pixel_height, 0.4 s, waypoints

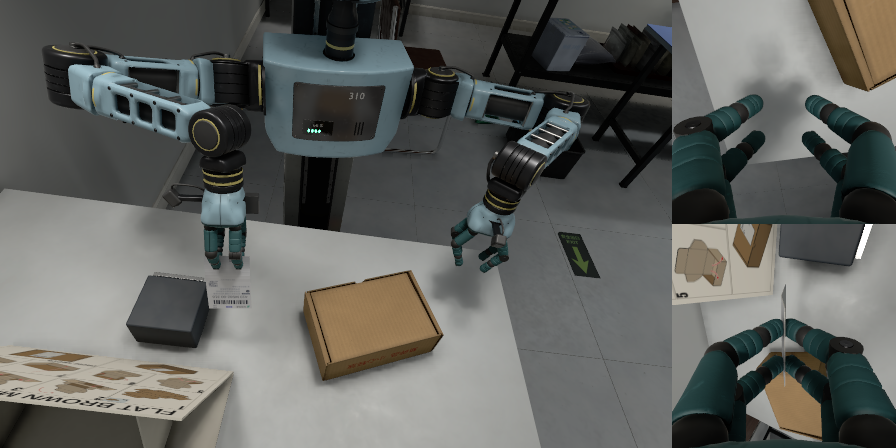R -123 558 388, 2 93 -38, -4 38 92, 0, tips 19 -6 131, 19 5 132, -19 6 130, -19 -6 130. L 351 620 476, -4 99 -17, -97 0 23, 34, tips 18 25 131, 19 -25 131, -19 -25 131, -19 25 131. Base. Camera 770, 8 75 66, 99 -11 0

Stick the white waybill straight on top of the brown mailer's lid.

R307267218482480497500t500509496i500486493m500489494r500510495 L467268154505483501501t500499500i500500500m500500500 B500500500
